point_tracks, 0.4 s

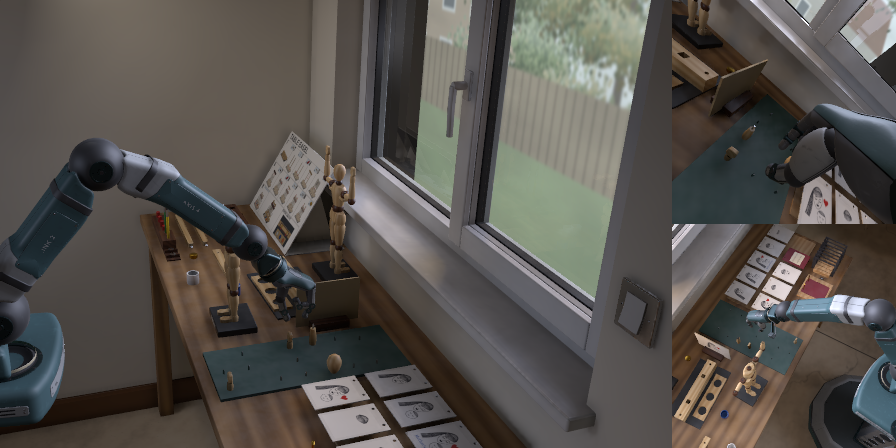R -91 206 1767, -5 90 44, 93 -11 34, 15, tips 15 26 124, 15 68 125, 6 43 74. Base. Camera 1004, 4 -92 -39
0: (296.5, 267.4, 1.714)
1: (287.7, 314.6, 1.761)
2: (302.3, 312.3, 1.772)
3: (0.015, 0.026, 0.124)
4: (0.015, 0.068, 0.125)
5: (0.006, 0.043, 0.074)
base: (0.000, 0.000, 0.000)

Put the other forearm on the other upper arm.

0: (312.7, 276.1, 1.792)
1: (303.8, 320.9, 1.839)
2: (317.4, 318.3, 1.852)
4: (0.015, 0.068, 0.126)
